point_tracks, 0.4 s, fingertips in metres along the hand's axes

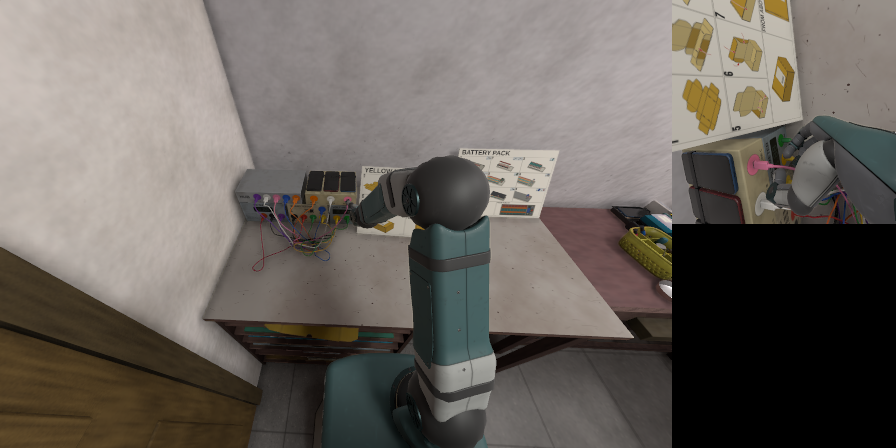R 51 -65 871, -45 -51 73, 35 65 67, 9, tips 17 30 107, 18 65 107, 6 43 74. Base. Camera 757, 0 -68 -74
0: (364.8, 221.9, 0.783)
1: (346.8, 203.5, 0.861)
2: (349.2, 208.8, 0.881)
3 thumb: (0.017, 0.030, 0.107)
4 index: (0.018, 0.065, 0.107)
5 middle: (0.006, 0.043, 0.074)
base: (0.000, 0.000, 0.000)

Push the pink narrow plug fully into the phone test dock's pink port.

0: (364.6, 224.2, 0.803)
1: (350.1, 202.7, 0.877)
2: (351.5, 208.2, 0.898)
3 thumb: (0.017, 0.029, 0.106)
5 middle: (0.006, 0.043, 0.075)
